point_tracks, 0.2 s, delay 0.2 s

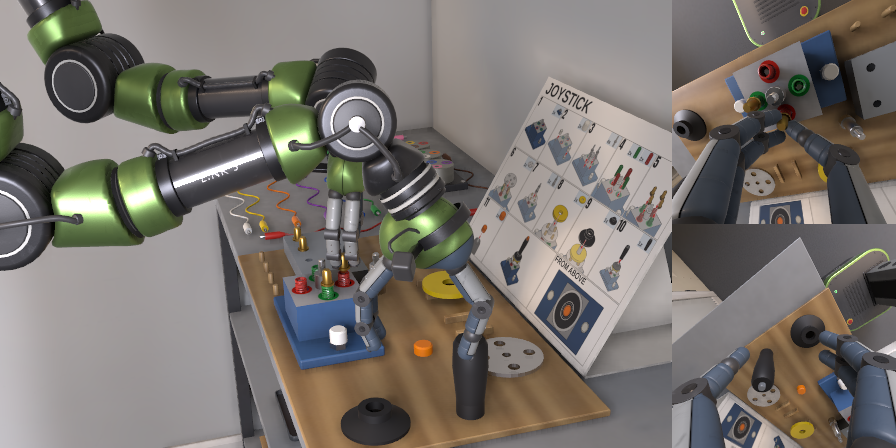R 86 116 930, -1 92 39, -96 -12 25, 76, tips 0 -47 146, 12 46 147, -12 46 147. L 14 40 1203, -4 96 26, 23 -25 94, 1, tips 0 10 146, 12 -11 148, -12 -5 145. Base. Camera 601, -6 -93 -37
0: (425.4, 229.0, 0.883)
1: (467.0, 344.6, 0.917)
2: (373.5, 330.4, 0.942)
3: (0.000, -0.047, 0.146)
4: (0.012, 0.046, 0.147)
5: (-0.012, 0.046, 0.147)
10: (349.9, 163.7, 1.171)
11: (347.8, 251.1, 1.213)
12: (344.2, 255.6, 1.193)
13: (0.000, 0.010, 0.146)
14: (0.012, -0.011, 0.148)
15: (-0.012, -0.005, 0.145)
base: (0.000, 0.000, 0.000)

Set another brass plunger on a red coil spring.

0: (425.6, 229.1, 0.883)
1: (467.3, 344.8, 0.917)
2: (373.4, 330.5, 0.942)
3: (0.000, -0.048, 0.145)
4: (0.012, 0.047, 0.147)
10: (349.8, 167.7, 1.172)
11: (347.6, 254.9, 1.214)
12: (344.3, 259.2, 1.195)
13: (0.000, 0.005, 0.143)
14: (0.012, -0.003, 0.145)
